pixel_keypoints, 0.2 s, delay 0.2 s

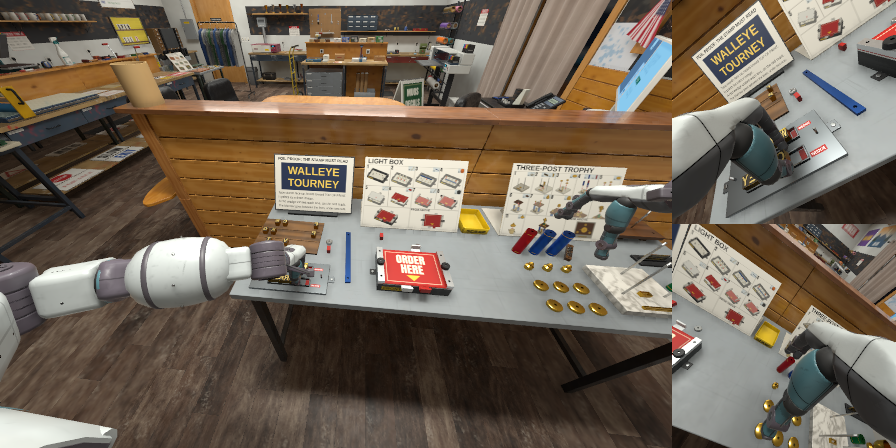R 625 19 570, 0 74 67, 12 -66 74, 119, tips 21 -14 152, 30 130 154, 6 130 155. L -126 175 758, 0 75 67, -10 66 -74, 8, tips 21 -38 153, 23 -77 155, 9 -56 79. Base. Head 7 42. Camera 687, 0 -74 -67

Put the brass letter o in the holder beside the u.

R783450500t500500500i500500500m500500500 L458542504462580509463574499t504485496i503515495m500501501 B500500500
